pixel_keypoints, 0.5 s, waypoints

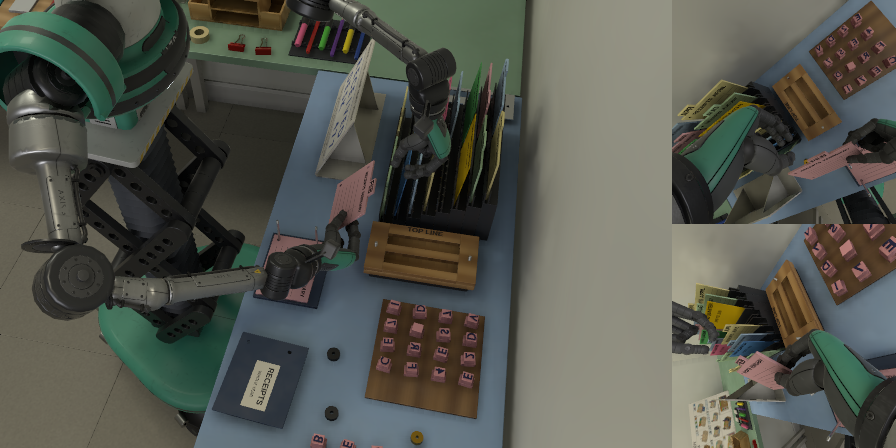R 20 -9 1328, 17 -76 63, 70 54 47, 0, tips 15 38 124, 23 52 126, 6 53 125, -10 42 56, -22 42 51. L 126 -107 1294, -56 43 71, -81 -46 -37, 15, tips 15 -32 124, 23 -62 125, 6 -62 125, -10 -40 65, -21 -39 59. Base. Camera 1184, 0 -61 -79

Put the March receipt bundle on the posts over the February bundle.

R466586483477506485481517487t502512496i498493497m499496498r500499501l500500500 L634282524602347534617354526t500496499i500501500m500501500r500500501l500499499 B500500500
